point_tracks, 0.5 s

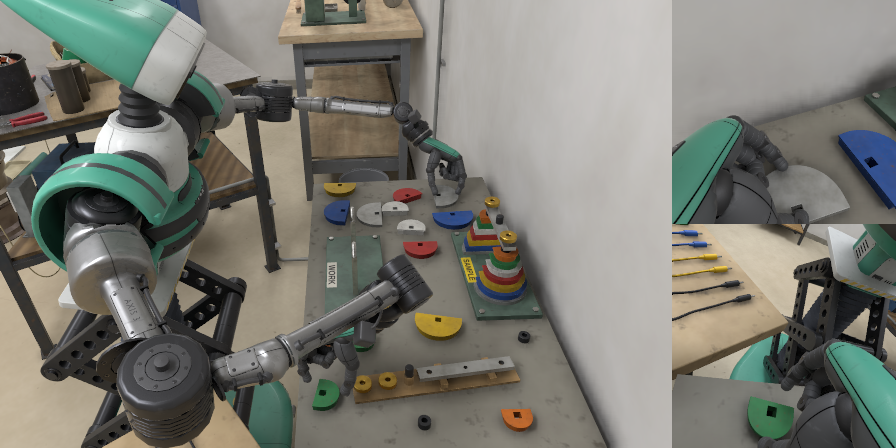R -16 245 834, -4 92 40, -91 -20 35, 32, tips 15 14 124, 15 79 125, 6 43 75, -10 40 66, -21 39 59. L 277 -86 1333, 2 100 2, -100 2 5, 26, tips 15 -17 124, 15 -74 125, 6 -43 69, -10 -40 61, -21 -40 55. Base. Camera 1531, -5 -83 -56
0: (327.8, 314.9, 0.786)
1: (340.2, 385.2, 0.825)
2: (310.0, 375.3, 0.843)
3: (0.015, 0.014, 0.124)
4: (0.015, 0.079, 0.125)
5: (0.006, 0.043, 0.075)
6: (-0.010, 0.040, 0.066)
7: (-0.021, 0.039, 0.059)
10: (445.4, 140.2, 1.331)
11: (436.8, 188.7, 1.335)
12: (455.5, 188.3, 1.332)
13: (0.015, -0.017, 0.124)
14: (0.015, -0.074, 0.125)
15: (0.006, -0.043, 0.069)
16: (-0.010, -0.040, 0.061)
17: (-0.021, -0.040, 0.055)
base: (0.000, 0.000, 0.000)

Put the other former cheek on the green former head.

0: (327.3, 314.5, 0.786)
1: (339.7, 384.8, 0.825)
2: (309.7, 374.9, 0.843)
5: (0.006, 0.043, 0.074)
10: (445.9, 132.0, 1.318)
11: (440.5, 180.9, 1.321)
12: (453.1, 180.6, 1.320)
13: (0.016, -0.033, 0.122)
14: (0.016, -0.059, 0.122)
15: (0.006, -0.043, 0.065)
16: (-0.010, -0.041, 0.057)
17: (-0.021, -0.040, 0.052)
